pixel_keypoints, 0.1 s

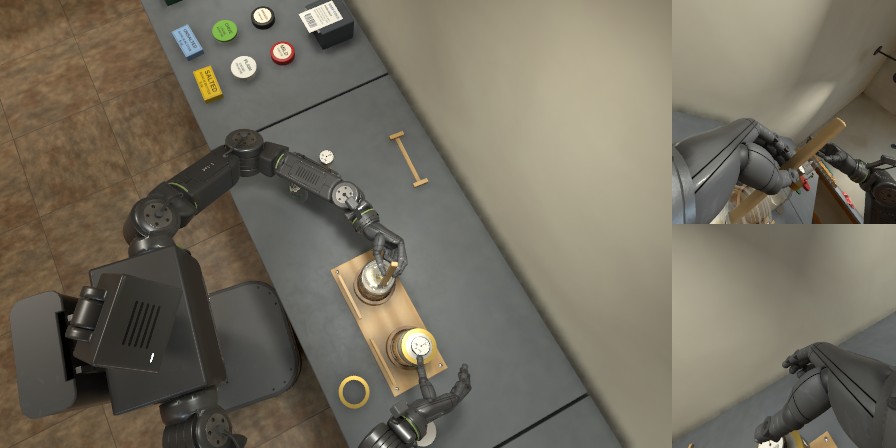R 210 280 888, 18 -71 68, 98 20 -4, 76, tips 13 -5 105, 18 83 105, 3 84 105, -11 84 102, -23 84 88. L 116 104 977, -6 94 -34, -100 -5 3, 9, tips 13 -28 104, 19 -50 105, 6 -50 105, -8 -36 47, -18 -35 43. Base. Camera 2009, 0 -28 -96

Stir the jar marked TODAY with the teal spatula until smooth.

R602802500579701500629717499t500499500m500500500r500500500l500500500 L553479495546556504555557504t502479491i499513495m499508496r500500500l500500500 B500500500
